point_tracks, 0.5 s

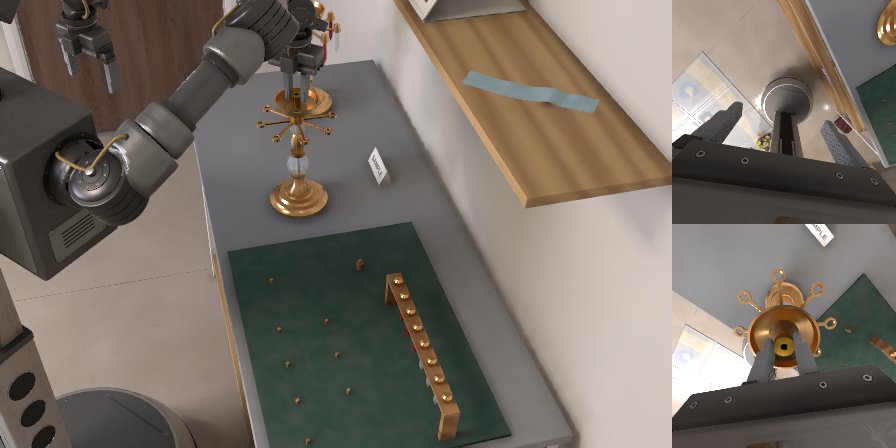R -86 -285 1795, -2 74 68, 92 28 -28, 27. L -514 -311 1733, -1 74 67, 82 39 -41, 110. Base. Camera 1312, 1 -74 -68
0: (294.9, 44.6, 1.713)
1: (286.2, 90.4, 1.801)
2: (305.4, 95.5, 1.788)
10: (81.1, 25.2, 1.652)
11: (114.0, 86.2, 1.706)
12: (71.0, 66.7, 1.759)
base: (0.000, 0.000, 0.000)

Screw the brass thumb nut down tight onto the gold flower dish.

0: (294.6, 44.7, 1.714)
1: (295.4, 90.7, 1.802)
2: (295.5, 95.8, 1.787)
10: (80.7, 25.1, 1.651)
11: (113.8, 86.1, 1.706)
12: (70.7, 66.6, 1.759)
